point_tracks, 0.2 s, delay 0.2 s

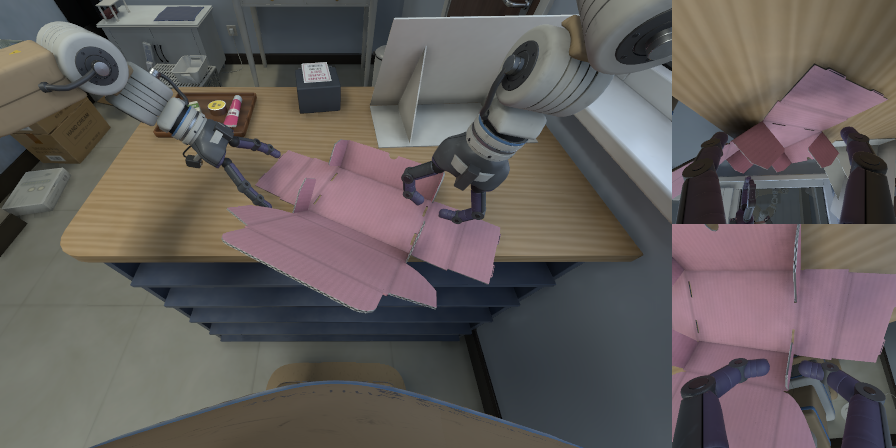R 155 -24 447, -18 49 85, 87 49 -9, 29, tips 0 -23 130, 0 23 130. L -134 -96 544, 68 42 60, -1 -82 58, 126, tips 0 74 146, 0 -74 146. Base. Head 0 54. Camera 1309, 0 -58 -82
0: (472.1, 159.2, 0.345)
1: (414.3, 201.7, 0.450)
2: (440.7, 215.9, 0.445)
3: (0.000, -0.023, 0.130)
4: (0.000, 0.023, 0.130)
10: (212.7, 140.5, 0.472)
11: (273.6, 152.3, 0.586)
12: (264.0, 203.8, 0.501)
13: (0.000, 0.074, 0.146)
14: (0.000, -0.074, 0.146)
base: (0.000, 0.000, 0.000)
head: (-0.001, 0.951)

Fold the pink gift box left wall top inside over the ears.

0: (472.1, 159.2, 0.345)
1: (414.3, 201.7, 0.450)
2: (440.8, 215.9, 0.445)
4: (0.000, 0.023, 0.131)
10: (223.5, 127.0, 0.464)
11: (285.0, 144.2, 0.567)
12: (263.9, 194.3, 0.518)
13: (0.000, 0.061, 0.146)
14: (0.000, -0.061, 0.146)
